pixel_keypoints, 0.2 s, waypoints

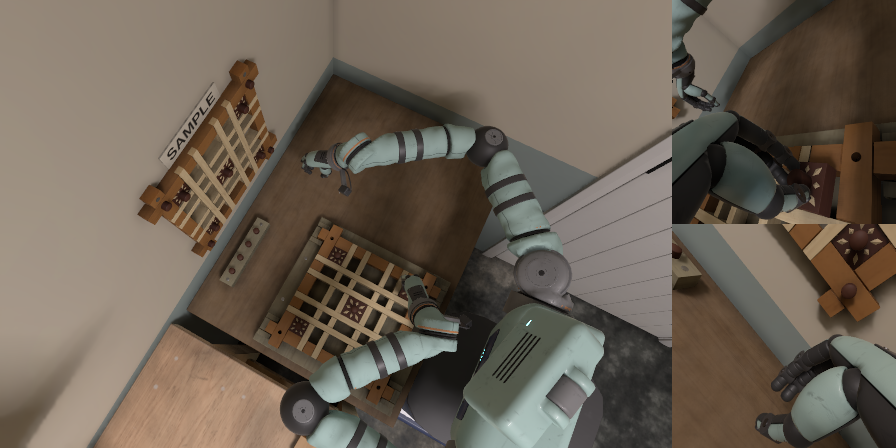R -51 -135 1097, -5 26 96, -93 -37 6, 23, tips 13 22 104, 17 57 105, 3 57 105. L 180 161 1008, -1 23 97, 29 93 -22, 11, tips 13 -26 104, 18 -52 106, 3 -48 105. Base. Camera 1091, 0 -28 -96

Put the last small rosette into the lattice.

R468408489475439491462431490t500500500i500499500 L582593502574605503571591501t500498500i500501500m500500500 B500500500
